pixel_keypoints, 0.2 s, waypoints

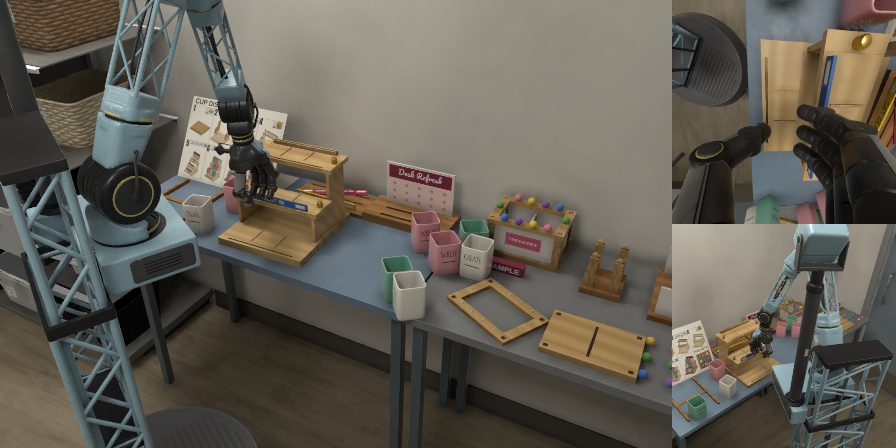R -231 -81 1759, 11 82 57, 48 -54 69, 34, tips 0 -30 175, 30 25 178, 0 27 178, -30 25 178. Base. Camera 1020, -3 -85 -52

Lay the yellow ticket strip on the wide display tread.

R419374503421436504430424500t500501500i500500500m500499500r500500500 B500500500
